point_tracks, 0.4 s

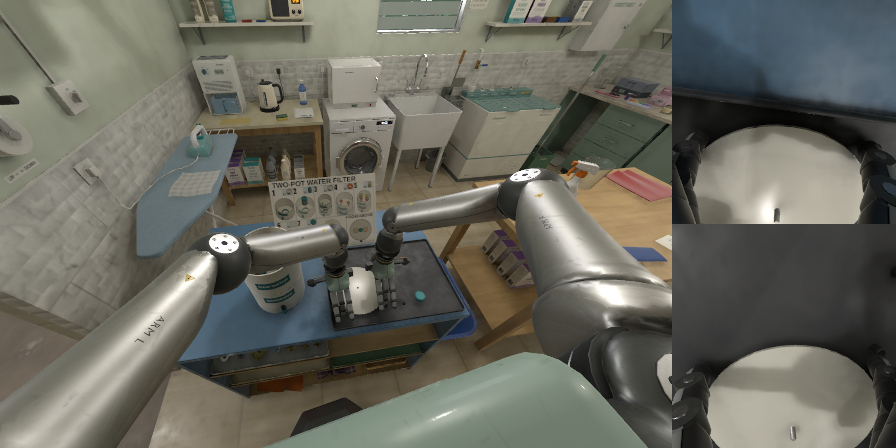R 148 216 826, -5 72 69, 24 68 -69, 126, tips 0 -76 145, 23 103 129, 0 80 144, -23 103 129. L 9 245 806, 5 68 73, -22 -70 68, 126, tips 0 76 145, 23 -103 129, 0 -75 146, -23 -103 129. Base. Head -16 46. Camera 1620, 0 -69 -72
0: (381.4, 262.1, 0.743)
1: (368.5, 265.5, 0.876)
2: (382.8, 299.8, 0.775)
3: (0.000, -0.076, 0.145)
4: (0.023, 0.103, 0.129)
5: (0.000, 0.080, 0.144)
6: (-0.023, 0.103, 0.129)
10: (335.6, 273.9, 0.719)
11: (333.1, 273.8, 0.855)
12: (342.2, 310.9, 0.757)
13: (0.000, 0.076, 0.145)
14: (0.023, -0.103, 0.129)
15: (0.000, -0.075, 0.146)
16: (-0.023, -0.103, 0.129)
base: (0.000, 0.000, 0.000)
head: (-0.276, 0.803)

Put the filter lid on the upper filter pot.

0: (381.3, 264.6, 0.741)
1: (368.4, 267.1, 0.874)
2: (382.0, 301.0, 0.779)
4: (0.023, 0.102, 0.130)
5: (0.000, 0.067, 0.149)
6: (-0.023, 0.102, 0.130)
10: (336.9, 273.9, 0.720)
11: (334.1, 273.8, 0.857)
12: (343.3, 310.8, 0.758)
14: (0.023, -0.102, 0.129)
15: (0.000, -0.074, 0.147)
16: (-0.023, -0.102, 0.129)
base: (0.000, 0.000, -0.001)
